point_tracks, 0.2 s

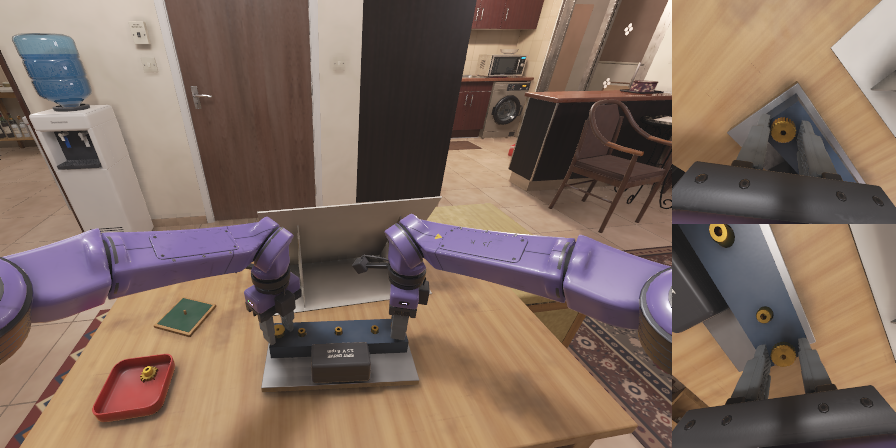R 130 209 635, 0 86 51, 19 -50 85, 36. L -118 216 624, 0 87 49, 69 -36 63, 35. Base. Camera 567, 0 -86 -50
0: (403.9, 279.2, 0.574)
1: (397.1, 334.4, 0.611)
2: (397.6, 313.6, 0.658)
10: (271.3, 283.3, 0.565)
11: (288.1, 321.1, 0.641)
12: (266.2, 336.7, 0.606)
base: (0.000, 0.000, 0.000)

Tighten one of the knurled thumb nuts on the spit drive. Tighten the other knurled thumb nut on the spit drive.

0: (403.3, 279.0, 0.575)
1: (405.3, 333.4, 0.614)
2: (389.1, 314.6, 0.657)
10: (270.9, 283.1, 0.564)
11: (280.3, 318.1, 0.648)
12: (273.3, 339.6, 0.600)
